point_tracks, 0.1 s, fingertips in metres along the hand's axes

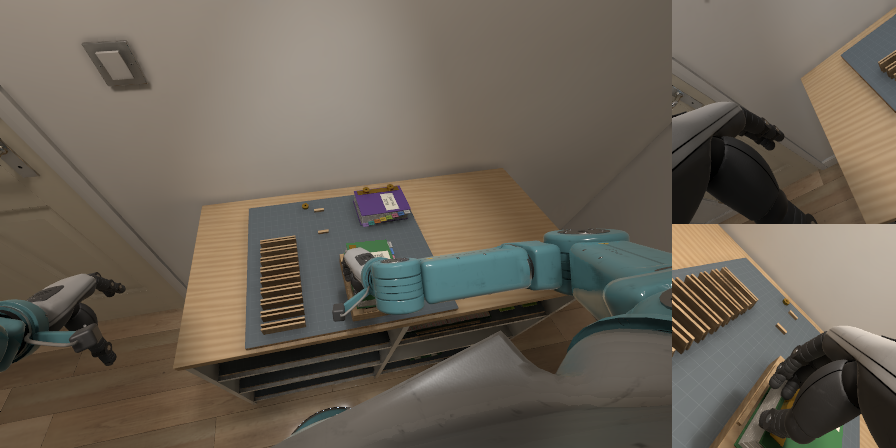R 41 131 590, -3 63 78, -25 -76 61, 22, tips 15 29 125, 24 66 125, 6 65 124. L -357 154 428, 0 64 77, 39 71 -59, 96, tips 15 12 123, 21 -106 124, 4 -106 125. Base. Head -23 50. Camera 663, 0 -64 -77
0: (358.8, 253.2, 0.497)
1: (356.4, 291.7, 0.577)
2: (350.8, 274.7, 0.602)
3 thumb: (0.015, 0.029, 0.125)
4 index: (0.024, 0.066, 0.125)
5 middle: (0.006, 0.065, 0.124)
10: (48.9, 284.7, 0.336)
11: (106.9, 355.9, 0.394)
12: (113.9, 288.6, 0.462)
13 thumb: (0.015, 0.012, 0.123)
14 index: (0.021, -0.106, 0.124)
15 middle: (0.004, -0.106, 0.125)
base: (0.000, 0.000, 0.000)
head: (-0.405, 0.880)

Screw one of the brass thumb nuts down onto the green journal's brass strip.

0: (361.3, 250.4, 0.503)
1: (363.9, 290.0, 0.580)
2: (354.0, 275.3, 0.605)
3 thumb: (0.015, 0.028, 0.125)
5 middle: (0.003, 0.062, 0.123)
10: (50.4, 283.9, 0.336)
11: (108.0, 355.4, 0.394)
12: (114.9, 288.1, 0.462)
head: (-0.403, 0.880)
